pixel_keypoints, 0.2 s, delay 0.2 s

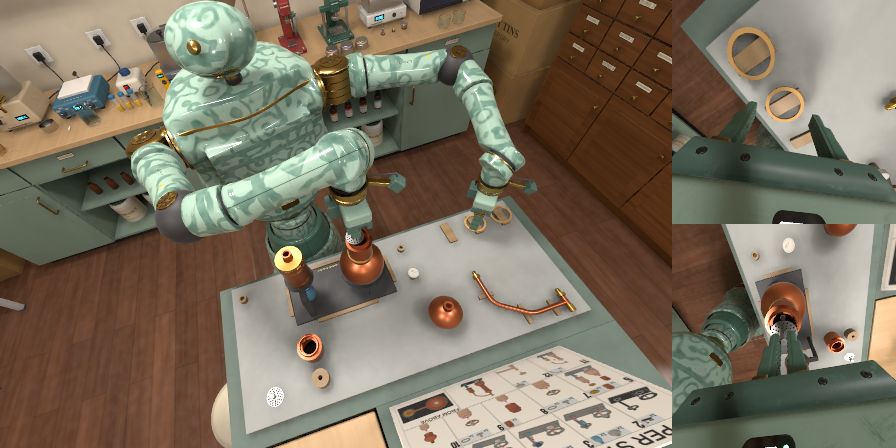R 38 11 632, 12 55 82, 27 78 -56, 11. L 401 -26 849, 14 55 82, -46 77 -44, 73. Base. Camera 804, -13 -55 -83

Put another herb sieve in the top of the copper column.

R516461533519506525522519531 L649455531634513528641476527
